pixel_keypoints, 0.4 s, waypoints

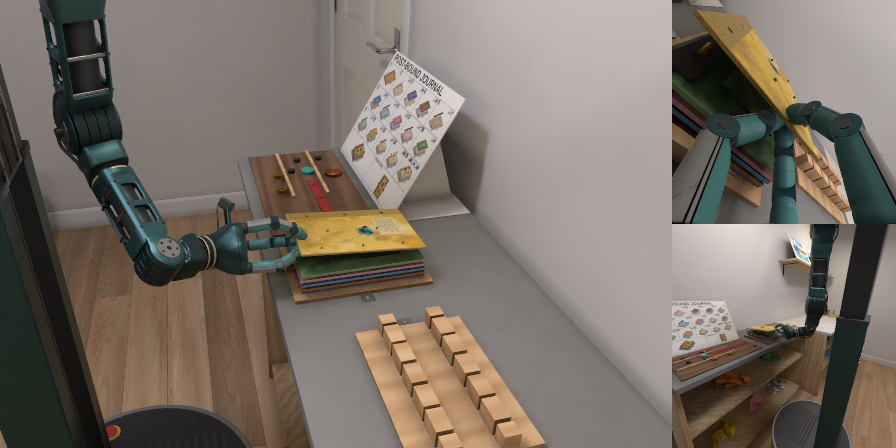R -66 31 1054, 98 -11 17, 17 3 -98, 0, tips 0 -6 151, 9 5 152, -5 3 150. Base. Camera 630, 0 -87 -49

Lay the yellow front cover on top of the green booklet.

R395543505461530522464533487t500526480i464479466m532482469 B500500500
